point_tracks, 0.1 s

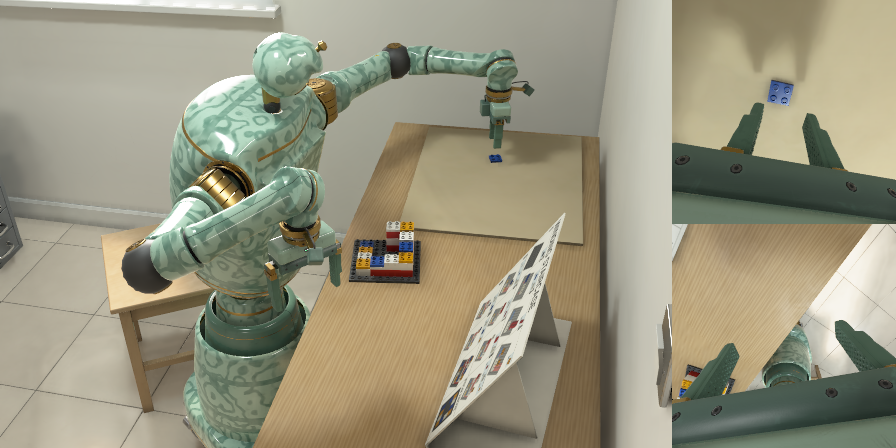R -53 120 1465, 6 83 56, -85 33 -41, 110. L 432 -230 2228, 4 83 55, 4 55 -84, 46. Base. Camera 1144, -5 -83 -56
0: (300.2, 234.8, 1.399)
1: (336.4, 276.8, 1.492)
2: (273.6, 303.6, 1.438)
10: (497.3, 97.5, 2.162)
11: (496.8, 143.8, 2.200)
12: (492.0, 132.6, 2.255)
base: (0.000, 0.000, 0.000)

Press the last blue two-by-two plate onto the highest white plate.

0: (300.3, 234.9, 1.398)
1: (336.4, 277.0, 1.492)
2: (273.6, 303.8, 1.438)
10: (498.5, 103.2, 2.178)
11: (498.2, 148.9, 2.217)
12: (493.3, 137.6, 2.272)
